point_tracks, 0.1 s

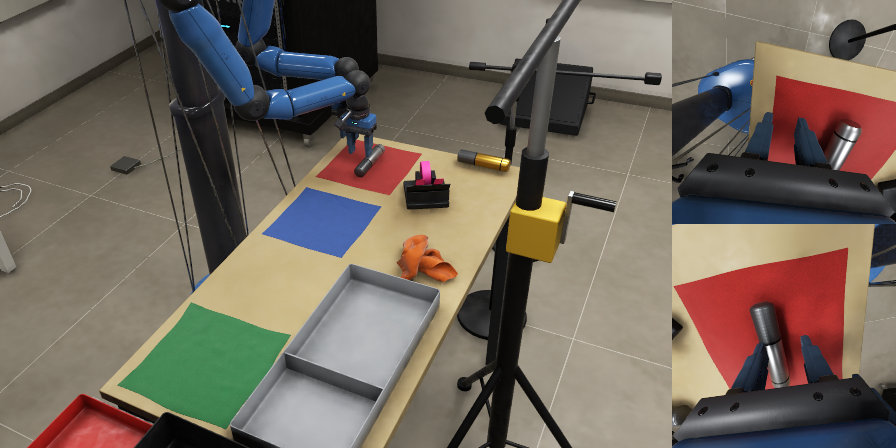R 75 -226 2119, 6 79 61, -88 -24 41, 47. L 44 -288 2220, 6 80 60, 89 24 -40, 32. Base. Camera 1165, -6 -80 -60
0: (357.7, 114.6, 2.046)
1: (369.1, 151.5, 2.106)
2: (349.6, 147.2, 2.133)
10: (346.8, 99.6, 2.148)
11: (355.8, 134.9, 2.210)
12: (341.4, 131.9, 2.230)
base: (0.000, 0.000, 0.000)

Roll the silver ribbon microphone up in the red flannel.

0: (343.9, 116.7, 2.046)
1: (354.6, 153.5, 2.106)
2: (337.2, 149.7, 2.130)
10: (346.9, 100.5, 2.148)
11: (355.9, 135.7, 2.210)
12: (341.4, 132.7, 2.231)
